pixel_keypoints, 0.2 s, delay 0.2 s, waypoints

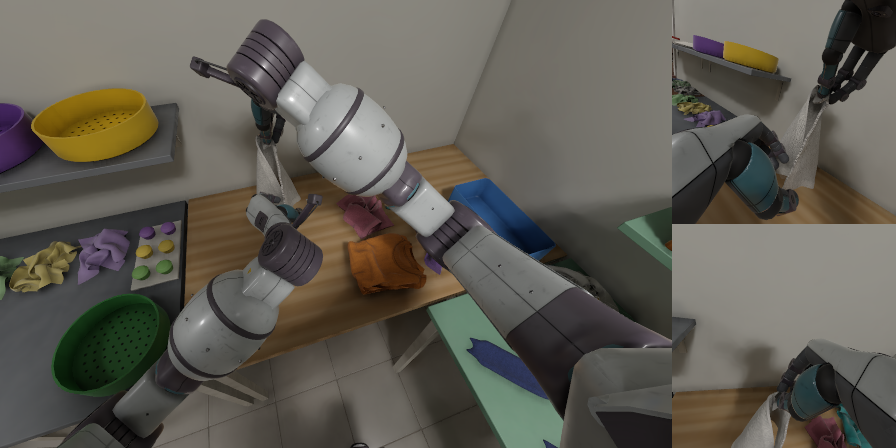R -159 -204 611, -28 52 81, 17 -80 58, 0, tips 22 56 152, 30 75 153, 6 70 154. L -129 -42 669, 21 -15 97, 92 36 -14, 45, tips 22 -25 153, 30 -90 155, 6 -90 155. Base. Head -7 51. Camera 694, 0 -63 -78

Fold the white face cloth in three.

R437297499430373499433365499t504529485i499482493m501489494 L426481501461481500436465502t500500500i499500500m500500500 B500500500
